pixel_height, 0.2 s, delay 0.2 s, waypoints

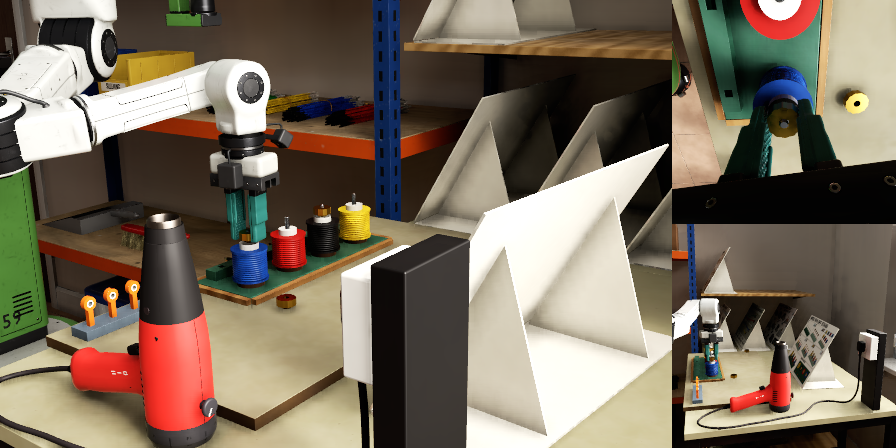R -146 372 1248, 1 100 0, 87 -1 -49, 26. Base. Camera 484, -1 28 96, 100 3 0

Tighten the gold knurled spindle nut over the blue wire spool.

R247231110500486500510 B500500500
